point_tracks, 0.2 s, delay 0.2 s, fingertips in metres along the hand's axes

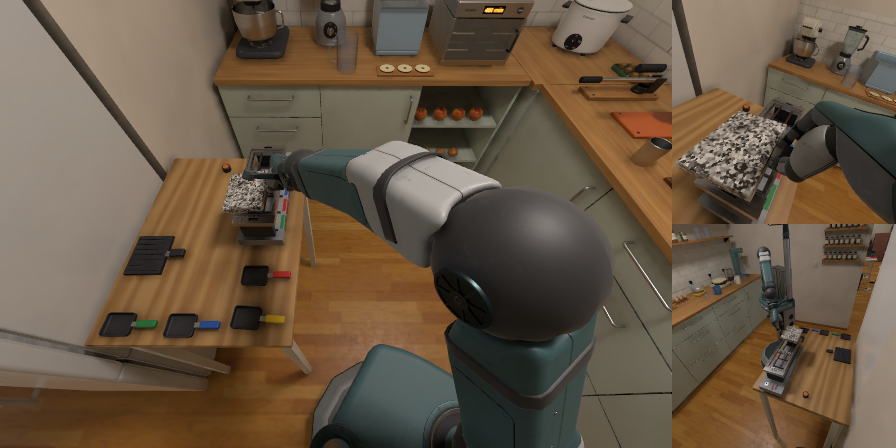R -170 -93 676, -47 48 74, -4 -85 53, 4, tips 15 34 124, 15 61 125, 6 45 63. Base. Head 33 56. Camera 698, 0 -56 -83
0: (283.5, 154.4, 0.588)
1: (267.2, 189.9, 0.670)
2: (268.1, 182.7, 0.683)
3 thumb: (0.015, 0.034, 0.124)
4 index: (0.015, 0.061, 0.125)
5 middle: (0.006, 0.045, 0.063)
base: (0.000, 0.000, 0.000)
head: (0.575, 0.979)

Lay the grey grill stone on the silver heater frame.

0: (292.1, 154.6, 0.622)
1: (275.6, 187.1, 0.706)
2: (276.4, 181.2, 0.717)
3 thumb: (0.020, 0.061, 0.112)
4 index: (0.021, 0.033, 0.111)
5 middle: (0.006, 0.045, 0.064)
